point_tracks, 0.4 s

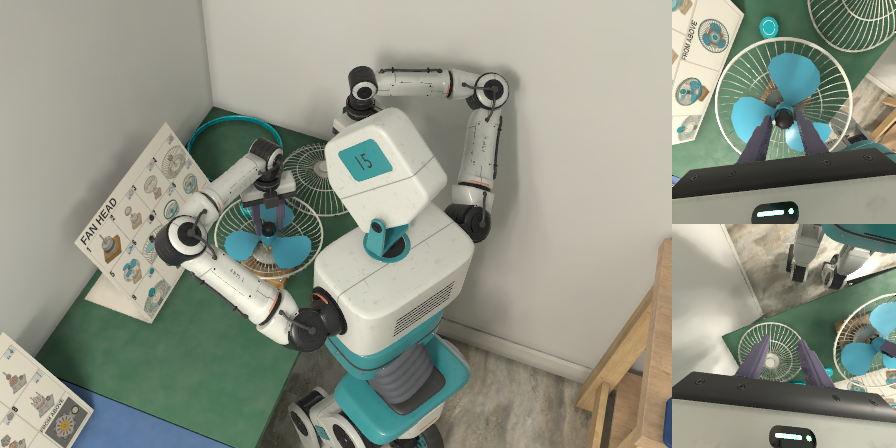R 49 -166 1896, -5 61 79, -76 49 -42, 52. L -168 5 1832, -4 62 79, 95 -23 23, 45. Base. Camera 1622, 5 -61 -79
0: (357.4, 125.2, 1.801)
1: (364.5, 152.4, 1.911)
2: (343.5, 164.9, 1.881)
10: (266.4, 193.8, 1.738)
11: (280.3, 222.0, 1.839)
12: (255.2, 227.9, 1.825)
base: (0.000, 0.000, 0.000)

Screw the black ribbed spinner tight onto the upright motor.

10: (266.2, 193.9, 1.737)
11: (276.2, 223.0, 1.837)
12: (259.0, 227.0, 1.827)
